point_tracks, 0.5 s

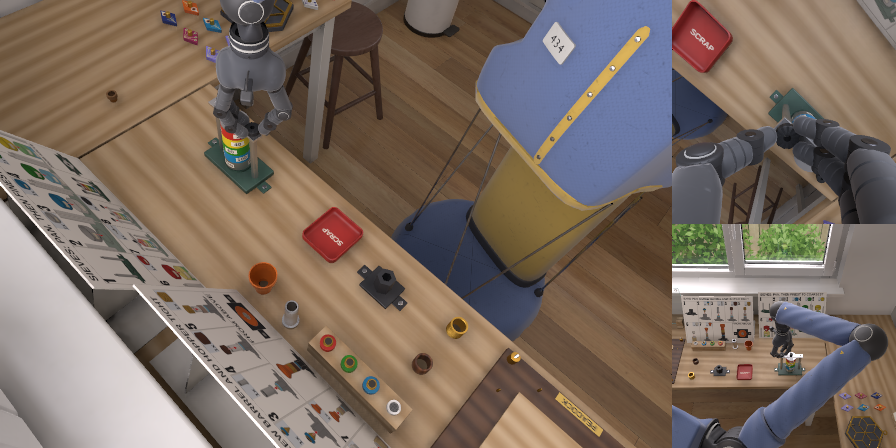R -152 -185 914, -11 51 86, -99 -10 -6, 17, tips 0 -19 176, 15 19 178, -15 21 178. Base. Camera 1621, 11 -51 -85
0: (250.4, 73.7, 0.812)
1: (263.0, 124.5, 0.916)
2: (243.0, 122.2, 0.913)
3: (0.000, -0.019, 0.176)
4: (0.015, 0.019, 0.178)
5: (-0.015, 0.021, 0.178)
base: (0.000, 0.000, 0.000)

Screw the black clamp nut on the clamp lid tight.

0: (249.2, 74.9, 0.811)
1: (255.4, 128.1, 0.910)
2: (249.4, 120.5, 0.918)
3: (0.000, -0.010, 0.173)
4: (0.015, 0.013, 0.176)
5: (-0.015, 0.013, 0.175)
